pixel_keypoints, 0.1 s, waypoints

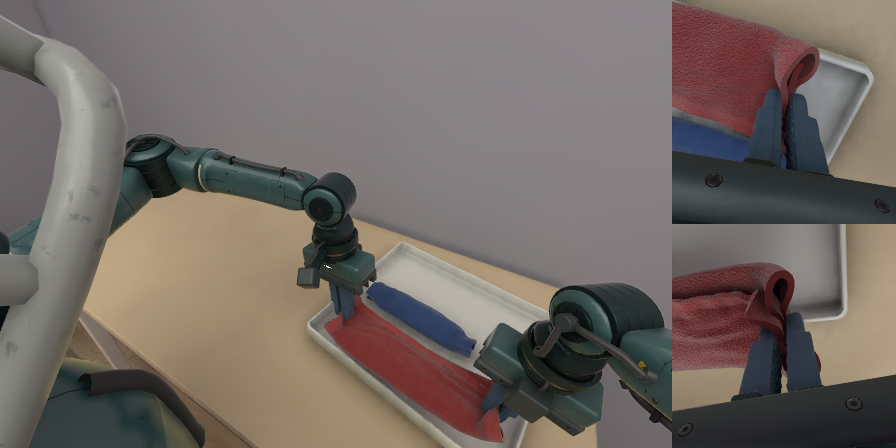R 211 242 413, -13 76 64, 77 48 -42, 6. L 14 146 537, 10 87 48, -77 -24 59, 6. Base. Camera 548, 1 -82 -58

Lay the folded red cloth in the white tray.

R695689606645744582659758590 L509534579509611570519616578 B500500500
